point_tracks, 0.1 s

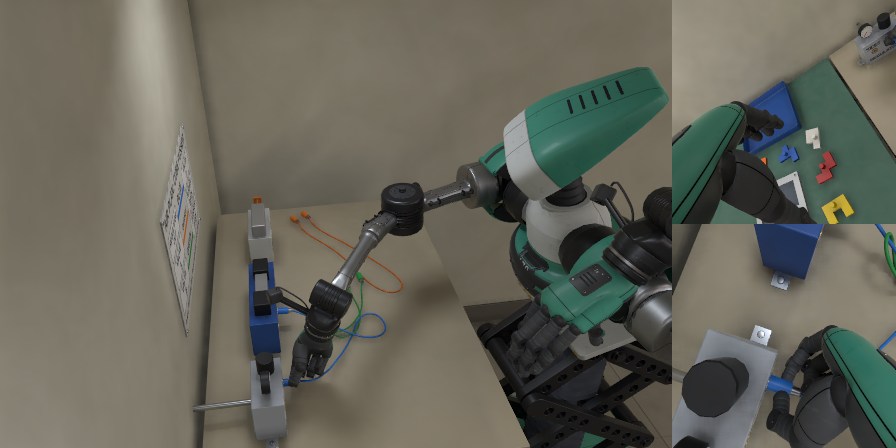R -87 323 1158, -30 95 -8, -6 6 100, 3, tips 19 34 106, 19 58 108, 7 45 63, -10 43 55, -22 42 50. L 289 160 769, 3 84 54, 97 -15 18, 96, tips 15 12 123, 21 -106 124, 4 -106 125, -13 -107 122, -28 -104 102. Base. Camera 939, -3 -84 -54
0: (309.1, 328.0, 1.167)
1: (290.7, 388.1, 1.146)
2: (290.9, 385.5, 1.169)
3: (0.019, 0.034, 0.106)
4: (0.019, 0.058, 0.108)
5: (0.007, 0.045, 0.063)
6: (-0.010, 0.043, 0.055)
7: (-0.022, 0.042, 0.050)
10: (572.6, 272.8, 0.704)
11: (594.6, 337.2, 0.780)
12: (514.5, 353.8, 0.759)
13: (0.015, 0.012, 0.123)
14: (0.021, -0.106, 0.124)
15: (0.004, -0.106, 0.125)
16: (-0.013, -0.107, 0.122)
17: (-0.028, -0.104, 0.102)
base: (0.000, 0.000, 0.000)

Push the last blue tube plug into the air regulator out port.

0: (309.3, 328.1, 1.167)
1: (290.9, 388.1, 1.146)
2: (291.1, 385.6, 1.169)
3: (0.019, 0.033, 0.106)
4: (0.019, 0.059, 0.108)
10: (572.8, 272.8, 0.704)
11: (594.7, 337.2, 0.780)
12: (514.6, 353.8, 0.759)
